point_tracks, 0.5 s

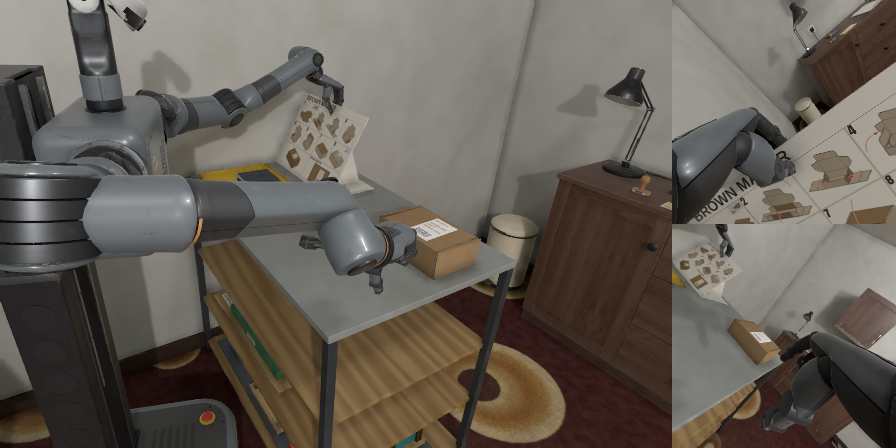R 98 76 804, 19 65 74, 51 -71 49, 53, tips 17 -1 124, 28 94 125, 6 44 75, -13 40 67. L -7 -417 1619, 6 85 53, -84 33 -44, 4, tips 16 -35 123, 24 -56 125, 6 -54 124, -14 -57 121. Base. Camera 1447, 5 -89 -46
0: (381.9, 221.6, 0.716)
1: (380.1, 280.5, 0.786)
2: (398.7, 249.9, 0.822)
3: (0.017, -0.001, 0.124)
4: (0.028, 0.094, 0.125)
5: (0.006, 0.044, 0.075)
6: (-0.013, 0.040, 0.067)
10: (331.0, 74.4, 1.555)
11: (330.4, 109.0, 1.614)
12: (335.9, 107.5, 1.624)
13: (0.016, -0.035, 0.123)
14: (0.024, -0.056, 0.125)
15: (0.006, -0.054, 0.124)
16: (-0.014, -0.057, 0.121)
base: (0.000, 0.000, 0.000)

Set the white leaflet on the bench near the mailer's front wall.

0: (381.2, 221.2, 0.716)
1: (379.6, 280.3, 0.786)
2: (398.2, 249.5, 0.822)
10: (317.1, 67.8, 1.516)
11: (317.6, 103.3, 1.575)
12: (322.4, 102.1, 1.584)
13: (0.019, -0.045, 0.120)
14: (0.023, -0.050, 0.123)
15: (0.006, -0.050, 0.123)
